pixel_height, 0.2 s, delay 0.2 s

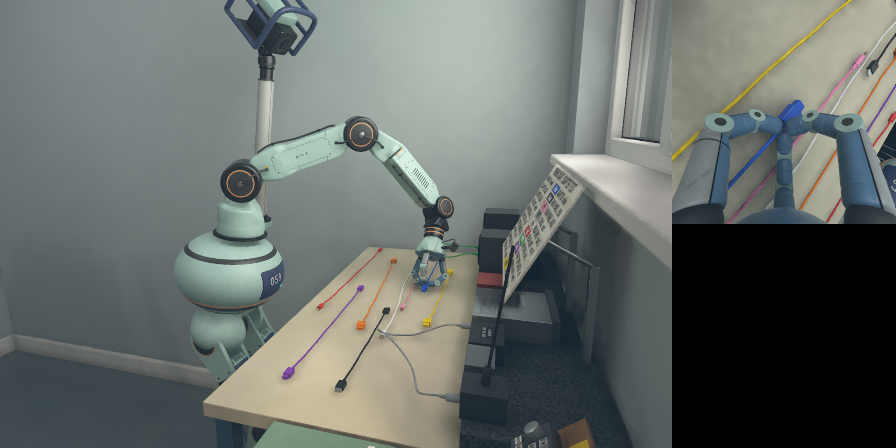R 255 475 1297, -25 82 -52, -96 -28 1, 5, tips 0 -11 132, 9 5 130, -8 6 132. Base. Camera 487, -1 21 98, 100 3 0

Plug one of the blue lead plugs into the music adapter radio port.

R425268072500500500495t500503498i496498498m504497497 B500500500
